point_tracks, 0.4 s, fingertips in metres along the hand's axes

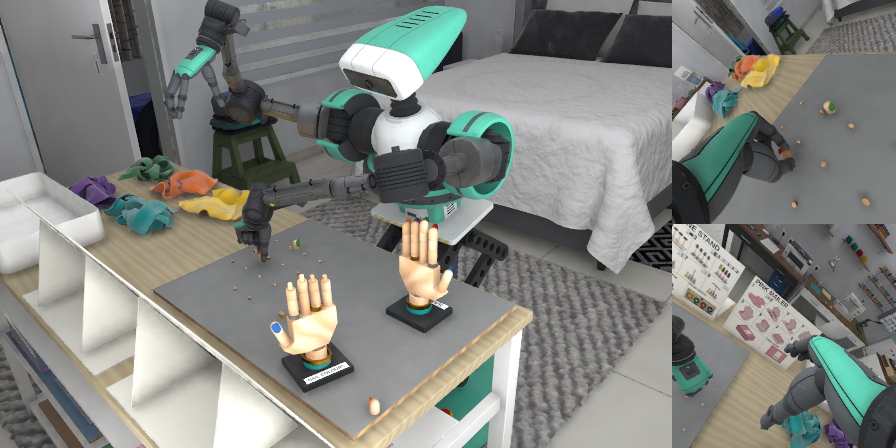R -316 -270 1325, 5 90 44, -72 34 -60, 96, tips 15 -12 123, 21 106 124, 4 106 125, -13 107 122, -28 104 102. L -182 73 1407, 4 88 48, 36 44 -82, 3, tips 15 -34 125, 16 -60 125, 6 -44 66, -10 -40 58, -21 -40 53. Base. Camera 1512, -6 -90 -44
0: (190.3, 53.6, 1.272)
1: (219.9, 101.4, 1.360)
2: (176.6, 112.3, 1.290)
3 thumb: (0.015, -0.012, 0.123)
4 index: (0.021, 0.106, 0.124)
5 middle: (0.004, 0.106, 0.125)
6 ring: (-0.013, 0.107, 0.122)
7 little: (-0.028, 0.104, 0.102)
10: (256.0, 209.4, 1.349)
11: (262.3, 254.9, 1.397)
12: (259.9, 250.4, 1.416)
13 thumb: (0.015, -0.034, 0.125)
14 index: (0.016, -0.060, 0.125)
15 middle: (0.006, -0.044, 0.066)
16 ring: (-0.010, -0.040, 0.058)
17 little: (-0.021, -0.040, 0.053)
base: (0.000, 0.000, 0.000)

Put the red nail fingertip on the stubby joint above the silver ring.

0: (190.4, 53.5, 1.272)
1: (220.0, 101.3, 1.360)
2: (176.7, 112.2, 1.290)
10: (253.7, 192.7, 1.317)
11: (261.6, 239.3, 1.367)
12: (257.3, 236.3, 1.382)
13 thumb: (0.017, -0.047, 0.120)
14 index: (0.018, -0.047, 0.121)
15 middle: (0.006, -0.045, 0.063)
16 ring: (-0.011, -0.042, 0.056)
17 little: (-0.021, -0.040, 0.052)
